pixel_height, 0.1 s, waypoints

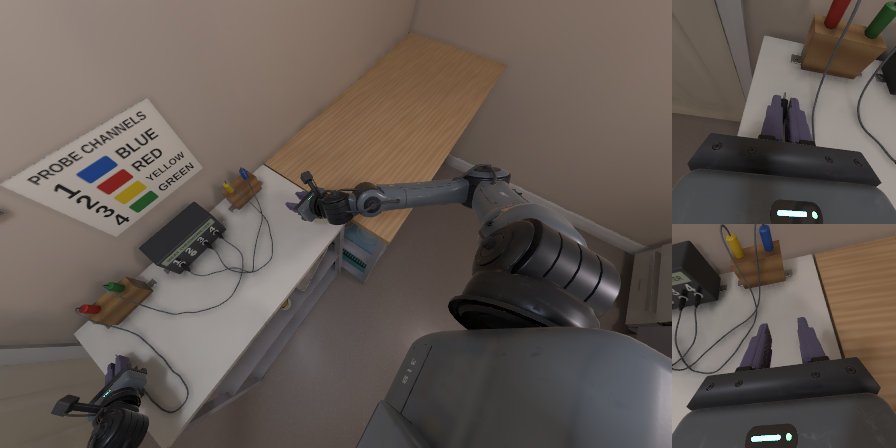R -130 612 384, -65 59 47, 58 0 81, 38. L -561 680 -70, -68 53 50, 59 0 81, 11. Base. Camera 721, 0 90 44, 100 0 0

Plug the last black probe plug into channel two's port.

R294200110 L120353069500500500489 B500500500
